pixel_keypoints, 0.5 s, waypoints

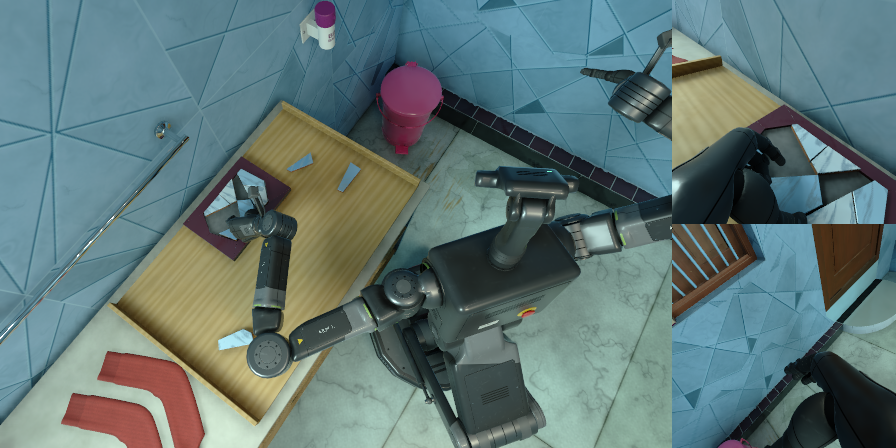R 629 -343 884, -18 -54 82, 96 7 25, 96, tips 15 -12 123, 21 106 124, 4 106 125, -13 107 122, -28 104 102. L -273 -33 1124, -16 -36 92, 90 -43 -2, 40, tips 14 -8 124, 14 -82 126, 7 -44 67, -10 -42 58, -22 -40 53. Base. Camera 1103, -3 -33 -94

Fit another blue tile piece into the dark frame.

R812297499 L415579440409546444394576431t501500500i500497500m500500507r500502508l501501506 B500500500
